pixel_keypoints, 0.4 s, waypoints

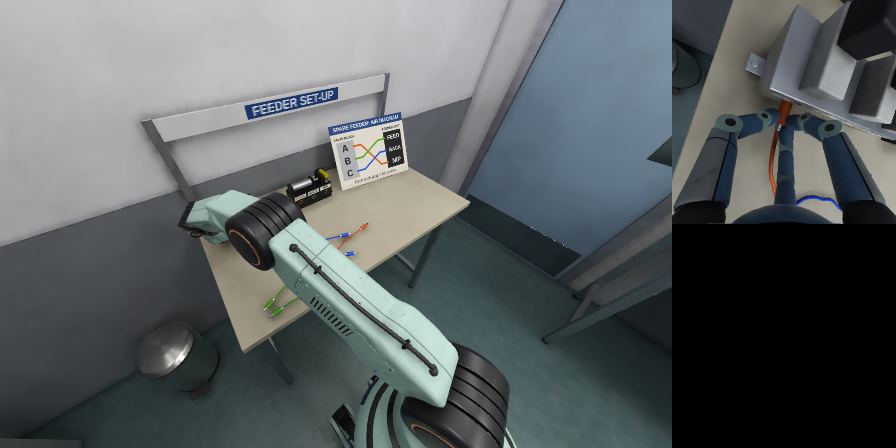R -408 46 844, -14 24 96, 87 -43 24, 7, tips 0 -14 146, 3 9 144, -8 8 144. Base. Camera 682, 0 -70 -71

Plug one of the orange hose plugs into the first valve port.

R381507499390519501394516498t500515491i487487487m515487488
